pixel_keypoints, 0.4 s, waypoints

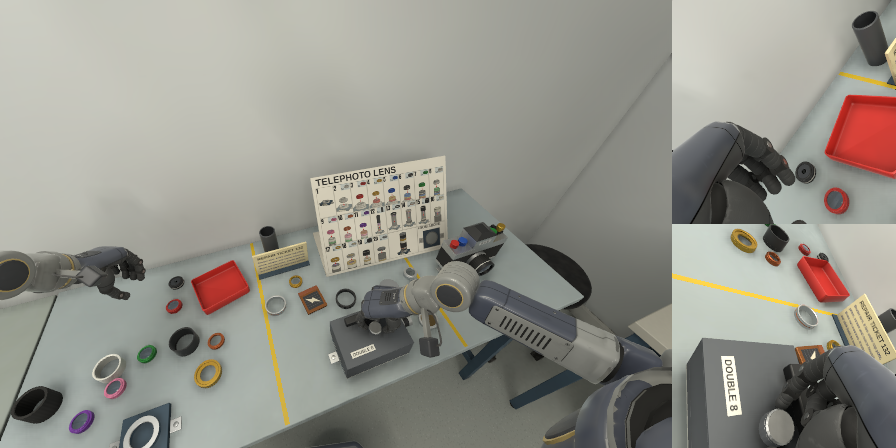R 91 238 623, 0 71 71, -96 -21 21, 19, tips 12 23 124, 18 70 125, 7 45 69, -10 42 62, -22 41 56. L -445 132 587, 0 70 71, -6 71 -70, 31, tips 15 -24 124, 21 -69 125, 4 -70 125, -12 -70 122, -28 -72 110. Base. Camera 702, 0 -71 -71

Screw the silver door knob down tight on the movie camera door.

R544614500543654503534651497t489514500i510487499m500500499r500500500l501500499 L261537500288607496303572504t500501500i500499500m500499500r500500500l500500500 B500500500
